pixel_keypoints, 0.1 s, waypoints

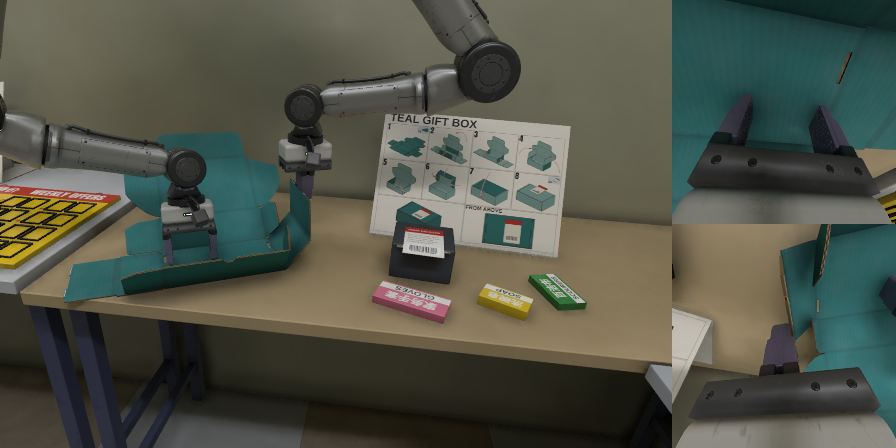R -65 -68 905, -5 91 42, -93 11 -36, 0. L -290 58 887, 1 96 26, -94 10 -33, 71. Base. Camera 457, 5 -91 -42

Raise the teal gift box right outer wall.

R447358481452447478443449478 L349461502330552500380544501 B500500500
